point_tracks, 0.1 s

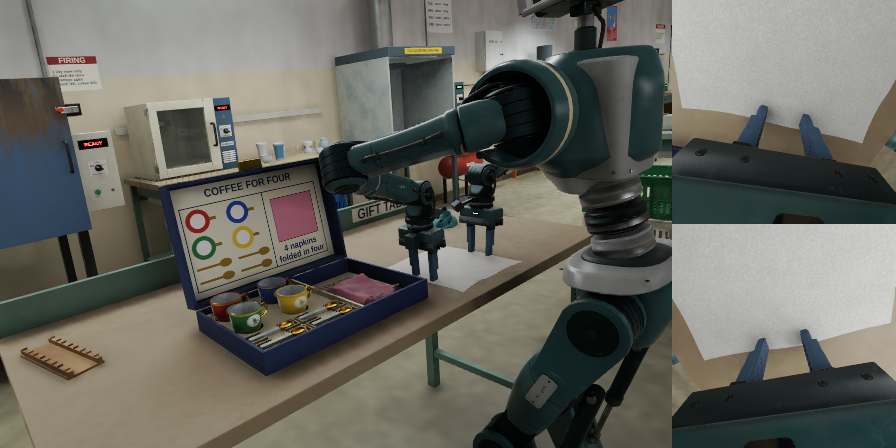R 403 71 1366, 4 98 21, -64 -13 76, 46. L 222 124 1226, 14 95 28, 64 13 -75, 46. Base. Camera 449, -10 -97 -24
0: (480.0, 206.1, 1.342)
1: (489.4, 250.5, 1.341)
2: (469.1, 246.4, 1.391)
10: (419.4, 227.1, 1.192)
11: (434.2, 275.1, 1.201)
12: (413.6, 269.7, 1.251)
base: (0.000, 0.000, 0.000)

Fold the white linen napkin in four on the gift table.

0: (480.2, 207.2, 1.342)
1: (489.4, 251.5, 1.342)
2: (469.2, 247.4, 1.392)
10: (419.6, 228.3, 1.192)
11: (434.3, 276.3, 1.201)
12: (413.8, 270.8, 1.251)
